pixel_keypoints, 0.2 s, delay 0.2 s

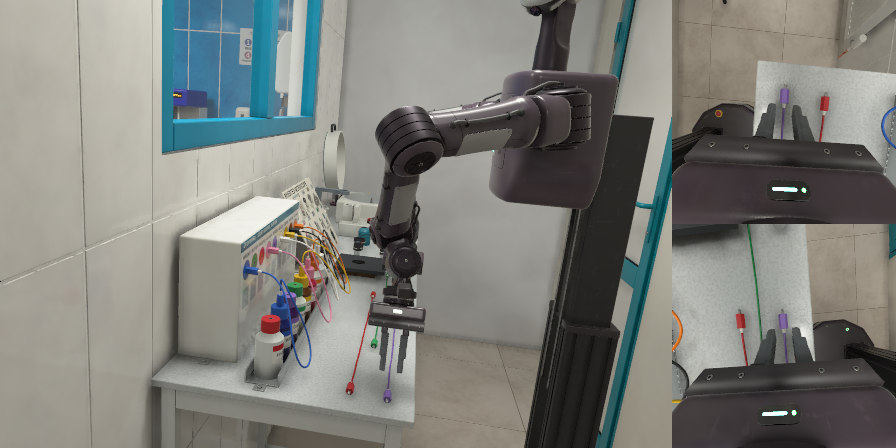R 188 181 1500, 0 79 61, 98 11 -15, 23. L 111 283 1027, -14 97 -20, -98 -11 13, 23. Base. Camera 555, 8 -97 -22

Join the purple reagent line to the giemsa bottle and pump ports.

R565559517555603516569606517 L558650490540739490562743490 B500500500
